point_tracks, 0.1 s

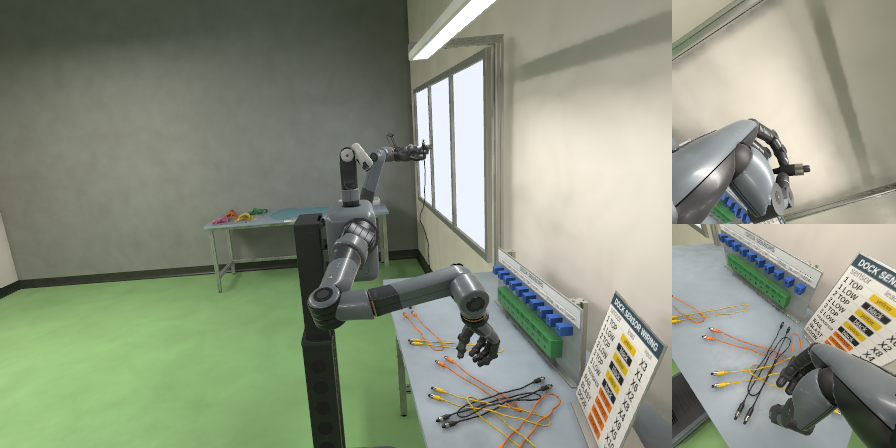R 351 344 1112, -29 88 38, 92 15 35, 24, tips 17 26 124, 25 67 125, 6 67 125, -14 67 121. L 380 -326 1795, 26 3 -97, -96 -7 -26, 1, tips 16 -33 107, 25 -56 109, 6 -45 64, -14 -42 56. Base. Camera 849, -9 -97 -22
0: (486.8, 317.0, 1.066)
1: (460.5, 352.4, 1.104)
2: (474.0, 353.2, 1.120)
3: (0.017, 0.026, 0.124)
4: (0.025, 0.067, 0.125)
5: (0.006, 0.067, 0.125)
6: (-0.014, 0.067, 0.121)
10: (411.6, 150.7, 1.911)
11: (421.5, 146.7, 1.792)
12: (426.0, 147.2, 1.797)
13: (0.016, -0.033, 0.107)
14: (0.025, -0.056, 0.109)
15: (0.006, -0.045, 0.064)
16: (-0.014, -0.042, 0.056)
base: (0.000, 0.000, 0.000)

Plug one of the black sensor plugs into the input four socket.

0: (486.8, 317.0, 1.066)
1: (460.5, 352.5, 1.104)
2: (474.1, 353.2, 1.120)
6: (-0.015, 0.067, 0.121)
10: (411.5, 150.7, 1.910)
11: (421.6, 146.7, 1.792)
12: (425.9, 147.2, 1.797)
13: (0.018, -0.037, 0.105)
14: (0.025, -0.052, 0.106)
16: (-0.013, -0.042, 0.057)
